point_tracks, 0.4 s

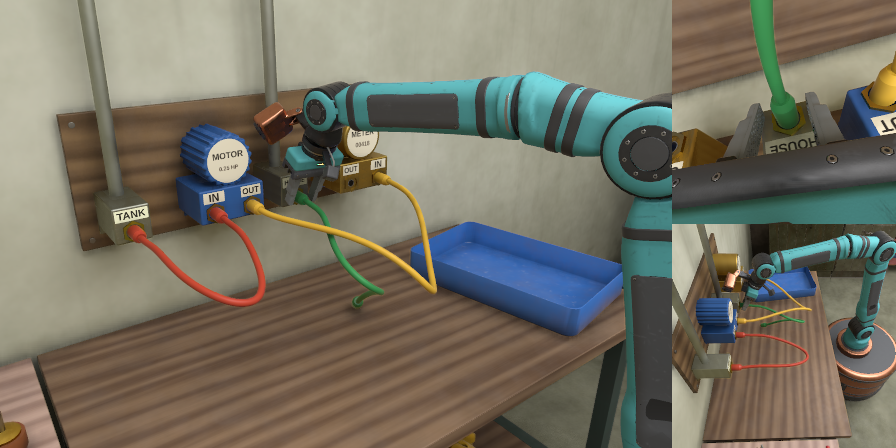R -73 -59 1179, -29 72 64, -81 17 -56, 46. Camera 1392, -1 -93 -37
0: (315.7, 150.3, 1.103)
1: (313.6, 193.2, 1.198)
2: (287.1, 197.6, 1.161)

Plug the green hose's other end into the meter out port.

0: (338.0, 138.9, 1.083)
1: (335.5, 186.7, 1.171)
2: (308.3, 189.2, 1.136)
